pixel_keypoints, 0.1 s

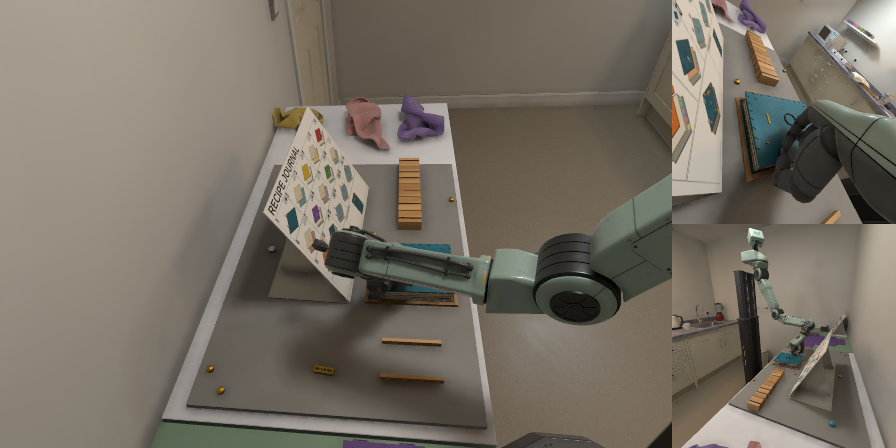R 119 141 981, 10 72 69, 72 -53 44, 4, tips 22 39 128, 25 70 131, 8 54 76, -13 51 67. Base. Camera 817, -8 -74 -67

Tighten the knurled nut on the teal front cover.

R551538501549596502555592495t501507497i501491496m500500500r500500500 B500500500
